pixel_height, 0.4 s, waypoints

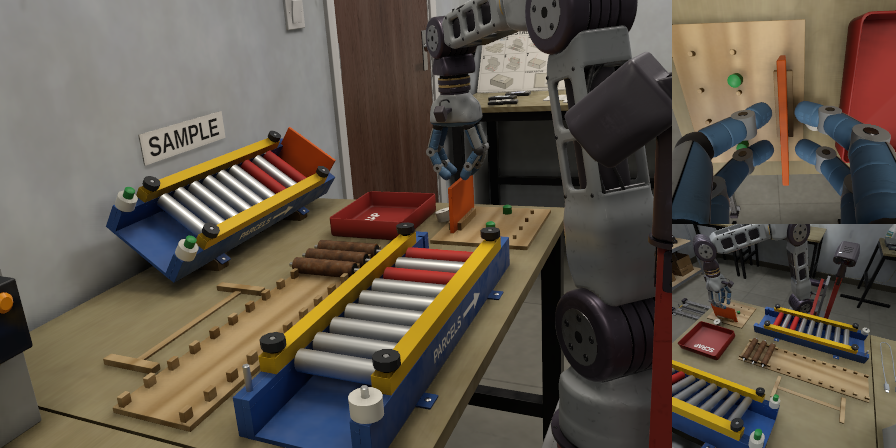R 205 316 1269, 0 100 -1, -88 0 47, 18, tips 18 -17 146, 18 17 147, -18 17 146, -18 -17 146. Camera 434, -3 30 95, 99 10 0

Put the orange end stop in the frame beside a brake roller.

R458185087t500500500i500500500m500500500r500500500
